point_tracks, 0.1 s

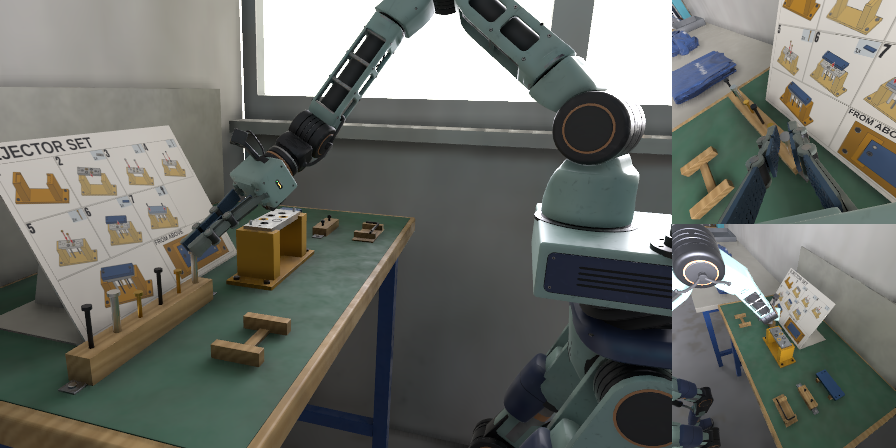R -221 28 805, -63 68 -37, -65 -22 73, 15. Base. Camera 346, 2 -96 -26
0: (249.2, 191.2, 0.849)
1: (202.2, 243.0, 0.793)
2: (192.4, 237.7, 0.818)
base: (0.000, 0.000, 0.000)

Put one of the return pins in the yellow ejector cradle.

0: (248.4, 184.2, 0.846)
1: (199.0, 234.7, 0.795)
2: (193.4, 231.8, 0.809)
